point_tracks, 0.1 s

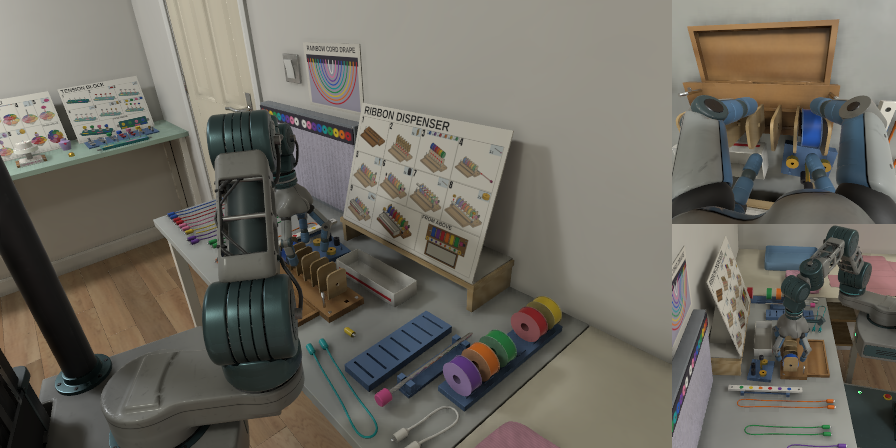R -87 57 1049, 17 91 37, 15 -40 91, 98, tips 0 -59 157, 58 0 157, 0 58 157, -59 0 157. Base. Camera 605, -9 -88 -46
0: (287.8, 200.1, 1.005)
1: (292.6, 258.3, 0.996)
2: (304.0, 236.3, 1.103)
3: (0.000, -0.059, 0.157)
4: (0.058, 0.000, 0.157)
5: (0.000, 0.058, 0.157)
6: (-0.059, 0.000, 0.157)
base: (0.000, 0.000, 0.000)

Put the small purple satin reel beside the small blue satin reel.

0: (287.6, 188.0, 0.985)
1: (293.0, 247.3, 0.975)
2: (303.7, 225.9, 1.083)
3: (0.000, -0.058, 0.157)
4: (0.059, 0.000, 0.157)
5: (0.000, 0.059, 0.157)
6: (-0.058, 0.000, 0.157)
